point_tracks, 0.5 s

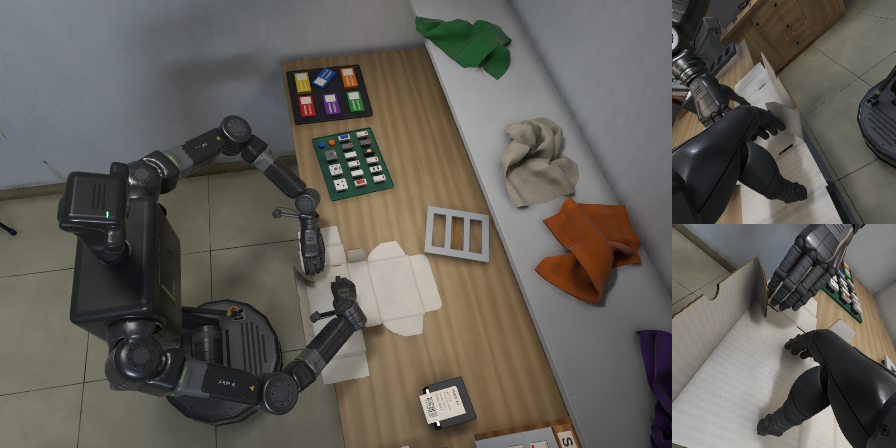R 6 253 1474, -3 44 90, -16 -89 43, 96, tips 15 -13 122, 21 106 124, 4 106 125, -13 107 122, -28 103 103. L -95 120 1516, -3 52 85, -13 -85 51, 83, tips 15 2 125, 20 -96 125, 4 -97 125, -12 -97 121, -28 -98 106. Base. Camera 2234, 3 -47 -88
0: (338.0, 288.5, 1.366)
1: (339.6, 316.8, 1.449)
2: (333.9, 283.0, 1.499)
3: (0.015, -0.013, 0.122)
4: (0.021, 0.106, 0.124)
5: (0.004, 0.106, 0.125)
6: (-0.013, 0.107, 0.122)
7: (-0.028, 0.103, 0.103)
10: (306.1, 241.1, 1.413)
11: (305.4, 244.9, 1.542)
12: (308.5, 271.9, 1.489)
13: (0.015, 0.002, 0.125)
14: (0.020, -0.096, 0.125)
15: (0.004, -0.097, 0.125)
16: (-0.012, -0.097, 0.121)
17: (-0.028, -0.098, 0.106)
base: (0.000, 0.000, 0.000)

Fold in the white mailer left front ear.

0: (337.2, 289.7, 1.375)
1: (338.6, 317.2, 1.458)
2: (333.2, 285.7, 1.506)
3: (0.013, -0.008, 0.123)
5: (0.005, 0.101, 0.127)
6: (-0.013, 0.107, 0.121)
7: (-0.029, 0.105, 0.102)
10: (288.3, 210.1, 1.477)
11: (287.6, 221.7, 1.604)
12: (298.5, 244.6, 1.534)
13: (0.015, 0.008, 0.125)
14: (0.021, -0.102, 0.126)
15: (0.004, -0.101, 0.125)
16: (-0.012, -0.102, 0.122)
17: (-0.028, -0.101, 0.104)
